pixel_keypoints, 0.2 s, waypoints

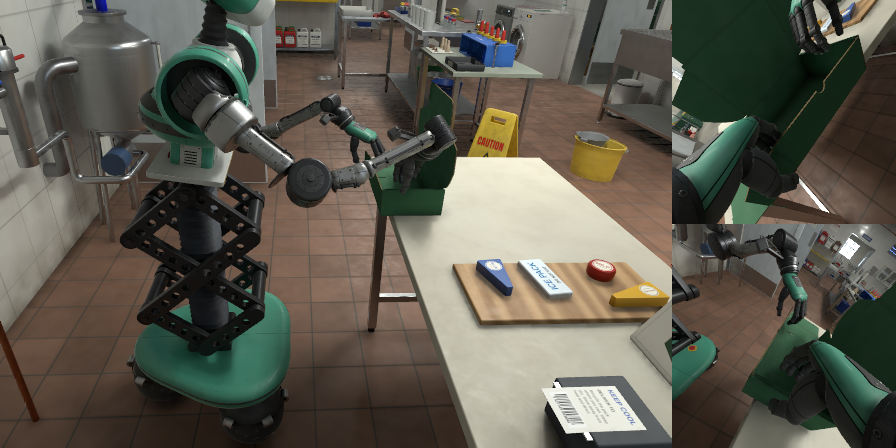R 174 -109 1282, -20 82 53, -11 -56 82, 46, tips 15 17 124, 21 78 126, 4 77 125, -13 74 122, -28 78 109. L 99 -191 1521, 13 90 42, -92 -5 39, 39, tips 15 -19 125, 21 -74 125, 4 -74 125, -12 -75 121, -28 -76 109. Base. Camera 1402, 3 -87 -49

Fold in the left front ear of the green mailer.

R578365511572437503569419511t500497500i500502500m500502500r500505500l501503500 L526354502523409501538409503t500500500i500500500m500500500r500500500 B500500500
